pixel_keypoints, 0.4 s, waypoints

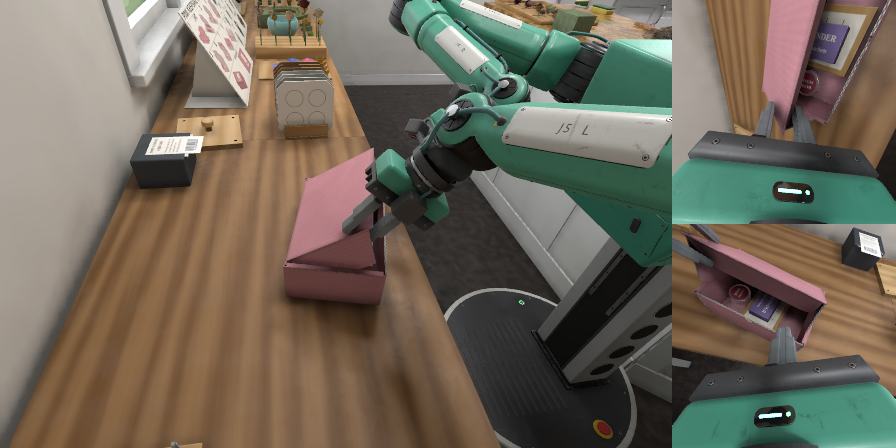R 124 -93 672, -80 54 26, -41 -81 42, 0. L 34 10 538, -63 56 53, 77 50 39, 27. Base. Camera 1310, 5 -74 -67

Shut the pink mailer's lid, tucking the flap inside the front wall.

R614362476565440465558428478 L555397453522501467497485480 B500500500
